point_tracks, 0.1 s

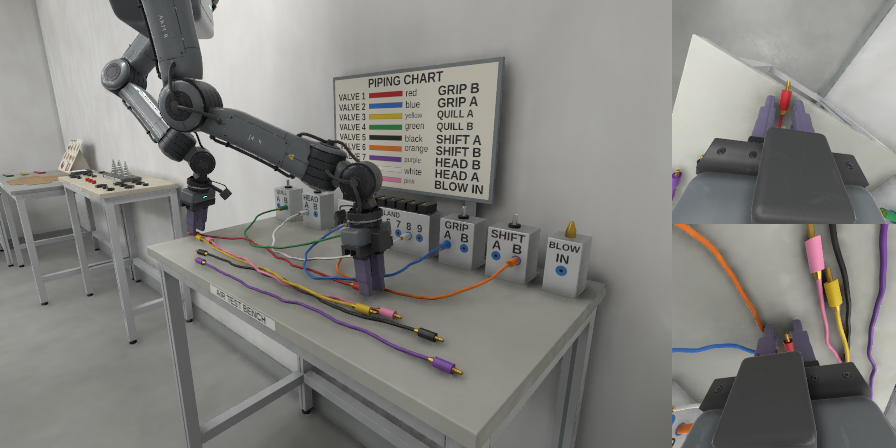R 70 122 783, 11 98 18, -73 20 -65, 25. L -424 11 1208, -19 92 35, 42 -24 87, 27. Base. Camera 344, -3 -96 -26
0: (364.8, 225.6, 0.761)
1: (378.5, 281.8, 0.798)
2: (362.9, 288.8, 0.768)
10: (197.9, 189.1, 1.166)
11: (200.6, 224.7, 1.228)
12: (189.3, 228.6, 1.187)
base: (0.000, 0.000, 0.000)

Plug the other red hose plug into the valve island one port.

0: (351.6, 225.0, 0.788)
1: (368.0, 280.1, 0.818)
2: (352.4, 286.7, 0.788)
10: (197.9, 191.4, 1.169)
11: (200.5, 226.8, 1.231)
12: (189.4, 230.7, 1.191)
